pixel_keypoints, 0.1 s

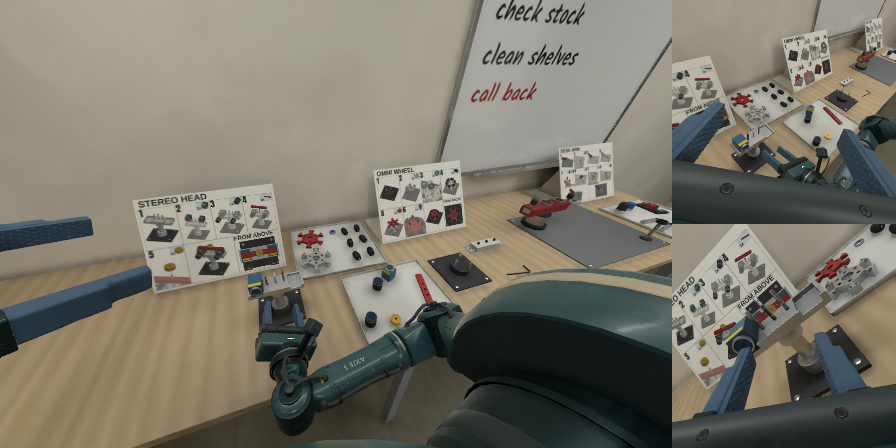R -129 203 535, -30 -39 87, 87 26 41, 58. L -223 27 213, 47 -21 86, 85 37 -37, 110. Base. Camera 593, 0 -83 -56

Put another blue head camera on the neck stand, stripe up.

R469677507449610520474632515 L069654500 B500500500
